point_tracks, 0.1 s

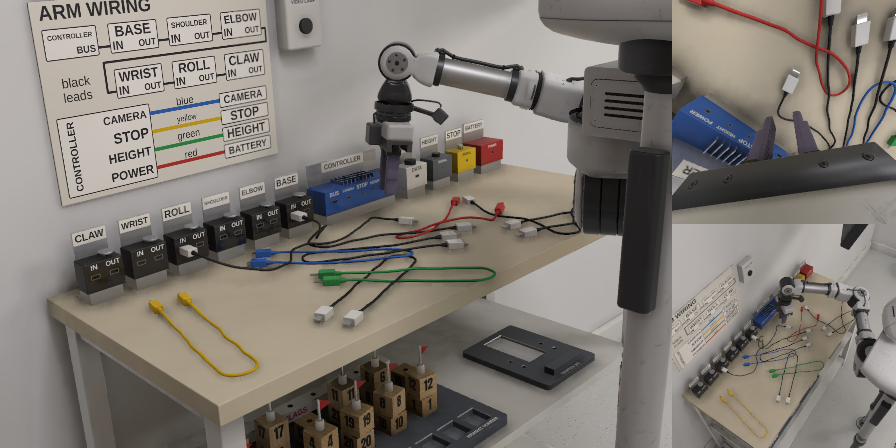R 95 -70 1447, -6 96 28, 20 29 -94, 26. Base. Camera 460, -6 -95 -31
0: (391.9, 119.2, 1.412)
1: (383.6, 181.5, 1.468)
2: (390.1, 187.6, 1.425)
base: (0.000, 0.000, 0.000)

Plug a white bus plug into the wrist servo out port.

0: (394.0, 118.3, 1.414)
1: (382.6, 181.6, 1.464)
2: (396.3, 186.7, 1.425)
